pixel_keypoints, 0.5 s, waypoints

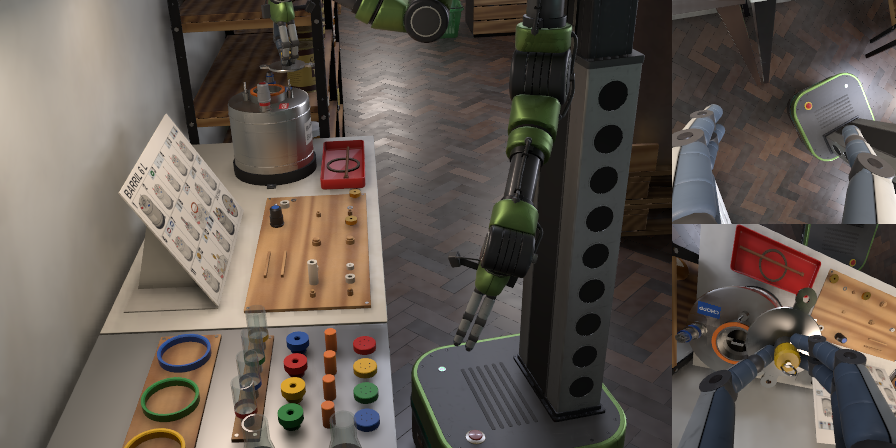R -123 -412 1939, 9 91 40, 39 34 -86, 14, tips 0 -16 145, 12 15 146, -12 15 147. L 258 170 1471, -20 74 65, 35 -56 75, 126, tips 0 75 145, 12 -74 147, -12 -74 147. Base. Camera 868, -6 -88 -47

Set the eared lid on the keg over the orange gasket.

R422192542427261538430263545t500515494i500487495m500487495 L657567500644597500627672500 B500500500
